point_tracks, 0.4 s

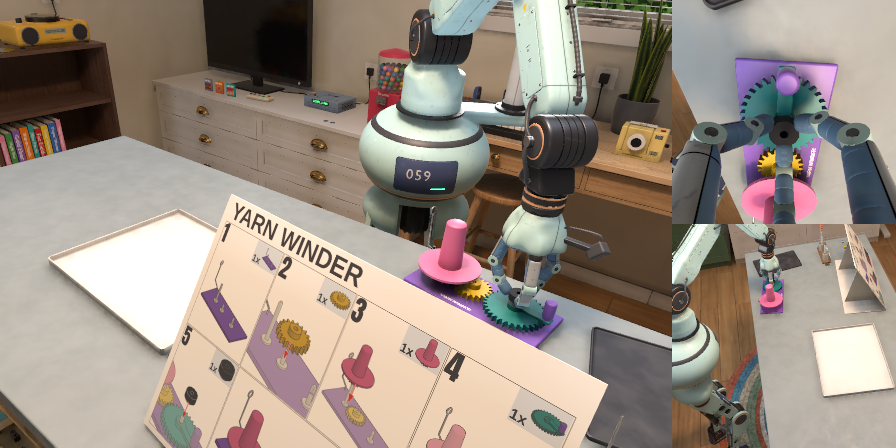R 294 109 797, -4 88 46, -95 11 -29, 23, tips 0 -20 146, 17 10 146, -17 10 146. Base. Camera 515, 4 -88 -47
0: (535.8, 225.2, 0.741)
1: (530.0, 289.3, 0.804)
2: (507.2, 293.3, 0.791)
3: (0.000, -0.020, 0.146)
4: (0.017, 0.010, 0.146)
5: (-0.017, 0.010, 0.146)
base: (0.000, 0.000, 0.000)

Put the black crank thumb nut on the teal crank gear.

0: (535.8, 225.0, 0.742)
1: (527.9, 294.3, 0.791)
2: (510.2, 287.9, 0.805)
3: (0.000, -0.007, 0.140)
4: (0.000, 0.001, 0.137)
5: (-0.002, 0.001, 0.137)
